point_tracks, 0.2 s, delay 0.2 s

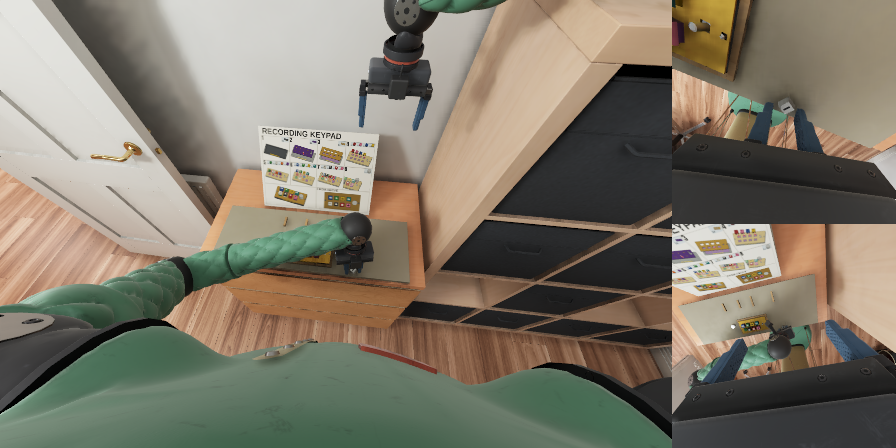R 119 -229 557, 0 55 84, 100 8 -5, 110. L 55 149 814, 2 66 75, 99 -9 6, 31. Camera 803, 0 -54 -84
0: (399.3, 62.9, 0.456)
1: (358.8, 119.2, 0.560)
2: (417.1, 122.7, 0.553)
10: (353.2, 247.2, 0.724)
11: (359.5, 267.6, 0.816)
12: (344.2, 269.2, 0.813)

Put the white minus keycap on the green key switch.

0: (399.3, 62.8, 0.456)
1: (358.8, 119.1, 0.560)
2: (417.1, 122.6, 0.553)
10: (353.2, 249.0, 0.732)
11: (358.8, 268.9, 0.824)
12: (344.9, 270.3, 0.821)
